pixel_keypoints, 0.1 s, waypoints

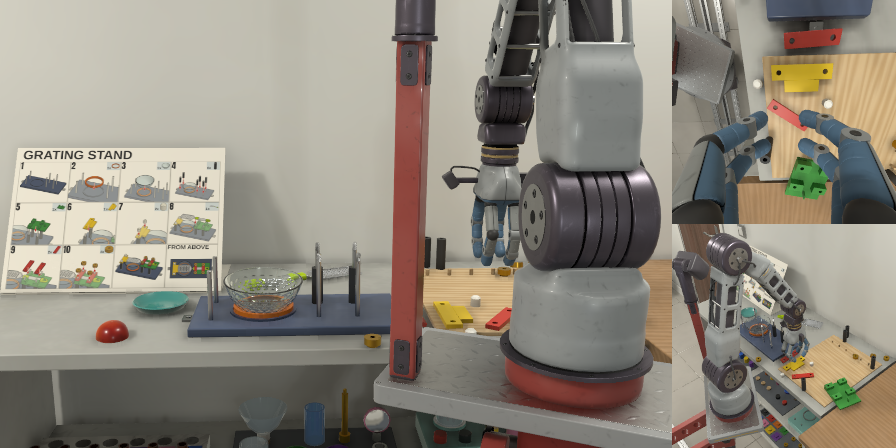R 262 48 1184, -1 97 22, -5 -22 97, 34, tips 18 -25 146, 18 25 147, -18 24 146, -18 -24 146. Base. Camera 1281, 0 -97 -22

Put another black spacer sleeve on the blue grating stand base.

R696447488696561490687550487t500500500i500499499m500500500r500500500 B500500501
